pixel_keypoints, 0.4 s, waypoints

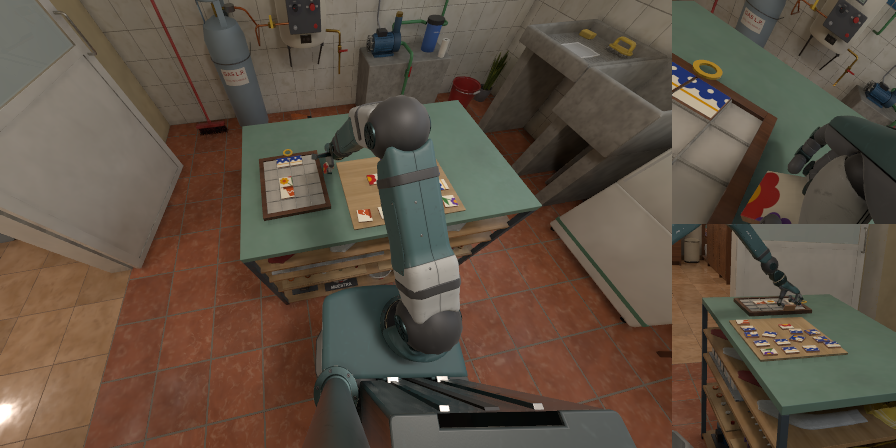R -34 -239 922, -15 50 85, -9 -86 49, 29, tips 16 18 108, 16 78 108, 7 45 63. Base. Camera 723, 0 -50 -87

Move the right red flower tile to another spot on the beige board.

R522383484515423490515413483t500501500i500499500m500500500 B500500500
